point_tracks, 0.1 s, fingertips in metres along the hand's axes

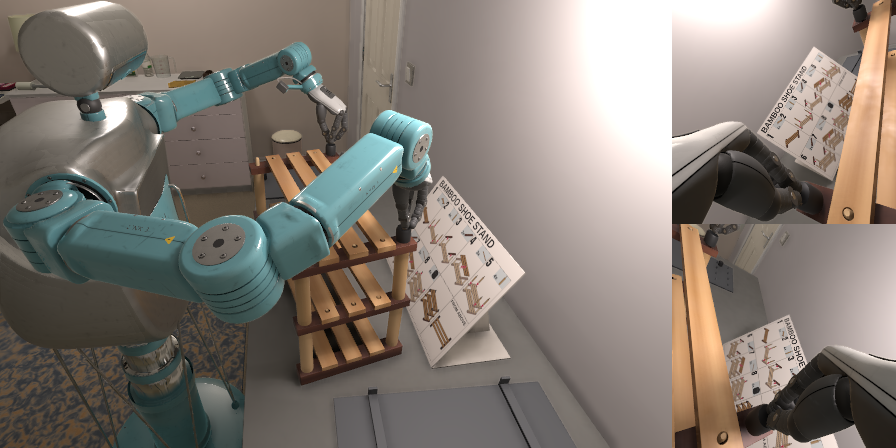R 131 -6 723, 0 83 55, 54 -46 70, 0, tips 15 42 124, 21 51 126, 4 50 125. L -12 -235 1066, -1 83 55, -95 -17 25, 0, tips 14 -39 124, 21 -48 125, 4 -50 125. Base. Camera 767, 0 -83 -55
0: (413.1, 160.1, 0.657)
1: (403.4, 222.1, 0.716)
2: (407.9, 217.2, 0.730)
3 thumb: (0.015, 0.042, 0.124)
4 index: (0.021, 0.051, 0.126)
5 middle: (0.004, 0.050, 0.125)
10: (330.5, 92.6, 1.000)
11: (327.0, 136.8, 1.069)
12: (333.9, 137.6, 1.064)
13 thumb: (0.014, -0.039, 0.124)
14 index: (0.021, -0.048, 0.125)
15 middle: (0.004, -0.050, 0.125)
base: (0.000, 0.000, 0.000)

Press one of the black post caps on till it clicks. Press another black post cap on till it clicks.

0: (412.7, 162.8, 0.660)
1: (403.2, 224.4, 0.719)
2: (407.6, 219.4, 0.733)
3 thumb: (0.016, 0.045, 0.123)
4 index: (0.021, 0.048, 0.124)
5 middle: (0.004, 0.049, 0.125)
10: (330.5, 94.5, 1.003)
11: (326.9, 138.5, 1.071)
12: (334.0, 139.4, 1.066)
13 thumb: (0.015, -0.045, 0.123)
14 index: (0.021, -0.049, 0.125)
